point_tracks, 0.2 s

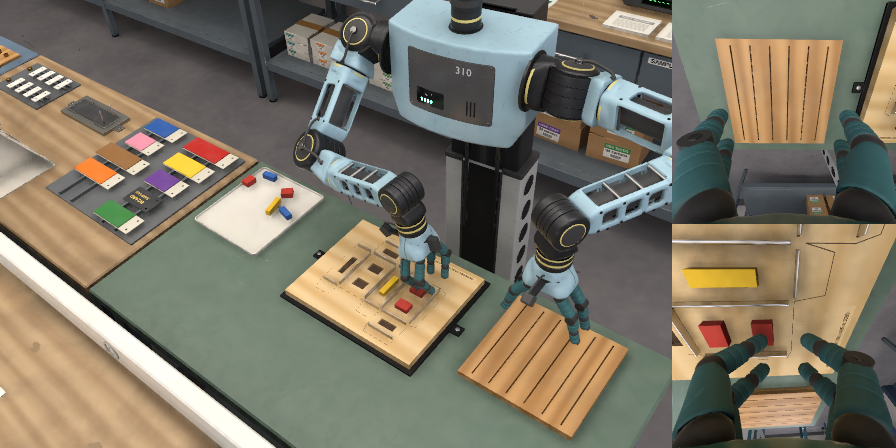R 196 113 1430, 33 77 55, 63 -61 48, 33, tips 18 -24 130, 19 25 131, -19 24 131, -19 -24 131. L 367 156 1210, 10 72 68, -76 -39 52, 112, tips 18 66 131, 19 -66 131, -19 -66 131, -19 66 131. Base. Camera 1124, -10 -73 -68
0: (414.2, 233.5, 1.365)
1: (422.1, 285.8, 1.417)
2: (436.4, 269.4, 1.443)
3: (0.018, -0.024, 0.130)
4: (0.019, 0.025, 0.131)
5: (-0.019, 0.024, 0.131)
6: (-0.019, -0.024, 0.131)
10: (551.6, 265.3, 1.128)
11: (510.3, 295.3, 1.245)
12: (579.1, 329.5, 1.176)
13: (0.018, 0.066, 0.131)
14: (0.019, -0.066, 0.131)
15: (-0.019, -0.066, 0.131)
16: (-0.019, 0.066, 0.131)
base: (0.000, 0.000, 0.000)

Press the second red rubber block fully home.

0: (410.5, 229.0, 1.365)
1: (419.8, 280.4, 1.420)
2: (432.1, 265.5, 1.443)
3: (0.019, -0.021, 0.130)
4: (0.019, 0.018, 0.130)
5: (-0.019, 0.018, 0.130)
6: (-0.019, -0.019, 0.130)
10: (551.5, 265.6, 1.128)
11: (510.3, 295.6, 1.244)
12: (579.1, 329.8, 1.175)
15: (-0.019, -0.065, 0.131)
16: (-0.019, 0.065, 0.131)
